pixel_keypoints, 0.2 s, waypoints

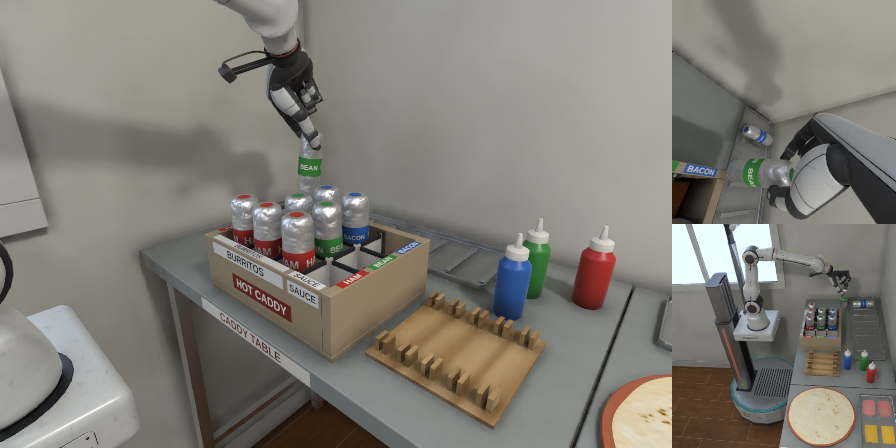R -60 -188 840, 44 75 49, -37 -35 86, 26, tips 22 34 177, 22 100 178, 9 64 89, -15 61 79, -31 59 72. Base. Camera 1263, -1 -93 -36

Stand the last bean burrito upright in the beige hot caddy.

R430291443463373445461369433t501512498i501488497m500500500r500500500l501500500 B500500500
